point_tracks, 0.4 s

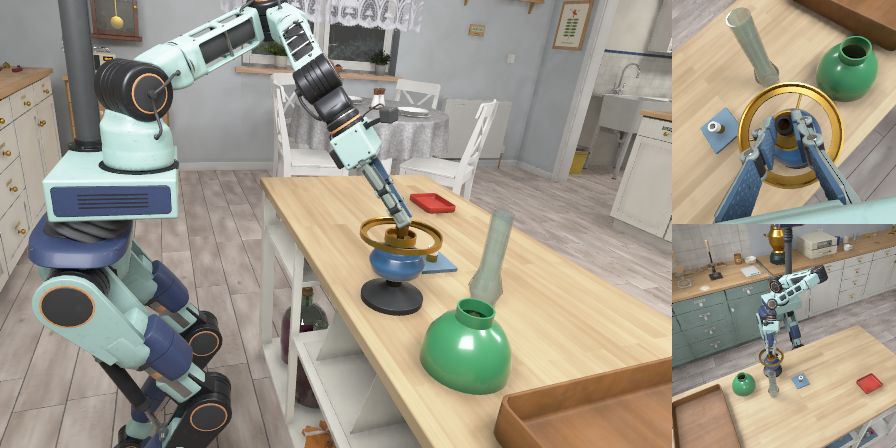R 119 -21 849, 54 82 20, -21 36 -91, 22. Base. Camera 475, 9 -92 -38
0: (365.4, 157.0, 0.825)
1: (400.4, 208.0, 0.868)
2: (398.5, 215.7, 0.830)
base: (0.000, 0.000, 0.000)

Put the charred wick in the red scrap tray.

0: (366.8, 144.1, 0.816)
1: (401.8, 197.1, 0.855)
2: (400.5, 202.7, 0.825)
